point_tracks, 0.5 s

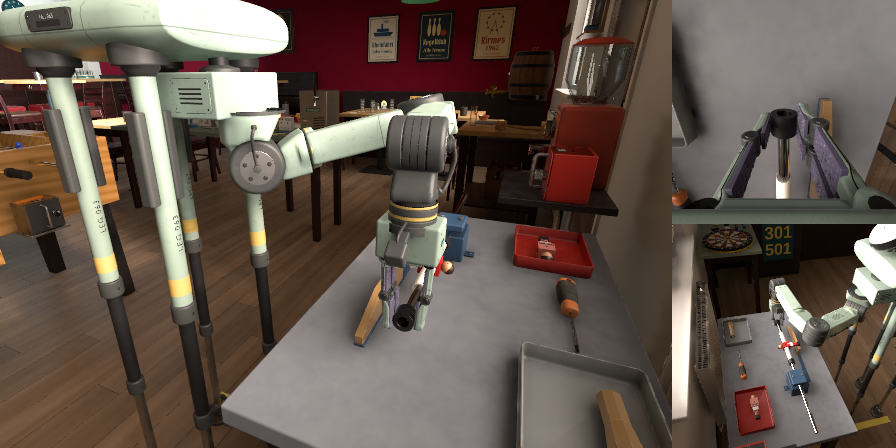R 101 131 553, 0 94 35, -91 -15 39, 30. Base. Camera 1177, -1 -93 -36
0: (409.8, 236.5, 0.511)
1: (421.2, 316.4, 0.543)
2: (387.9, 308.3, 0.563)
base: (0.000, 0.000, 0.000)

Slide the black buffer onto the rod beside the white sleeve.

0: (419.4, 223.6, 0.555)
1: (419.9, 296.0, 0.593)
2: (407.4, 293.2, 0.601)
